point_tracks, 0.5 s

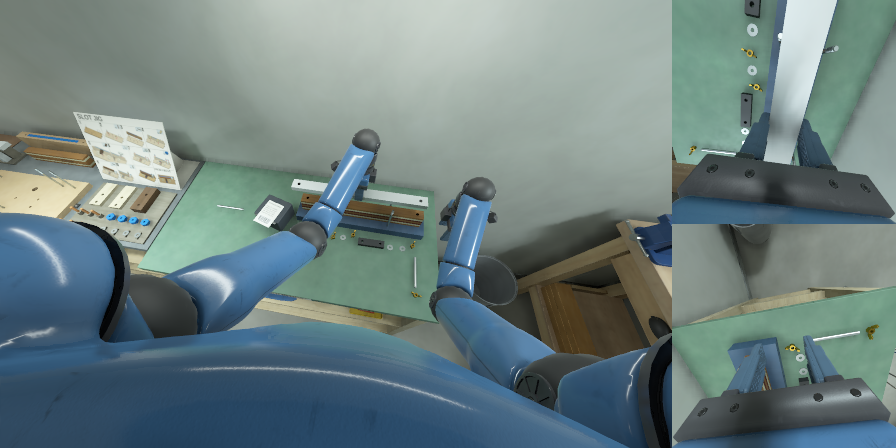R 391 23 806, 0 51 86, -17 85 -50, 54. L 86 -116 822, 1 50 87, 18 -85 49, 40. Base. Camera 854, 0 -51 -86
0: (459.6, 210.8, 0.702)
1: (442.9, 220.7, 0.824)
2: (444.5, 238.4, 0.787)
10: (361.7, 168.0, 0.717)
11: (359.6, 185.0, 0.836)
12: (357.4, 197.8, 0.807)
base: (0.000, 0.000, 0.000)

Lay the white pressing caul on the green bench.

0: (436.9, 198.2, 0.699)
1: (423.6, 209.6, 0.821)
2: (424.0, 226.9, 0.786)
10: (320.2, 187.8, 0.687)
11: (324.5, 199.1, 0.808)
12: (321.7, 211.5, 0.790)
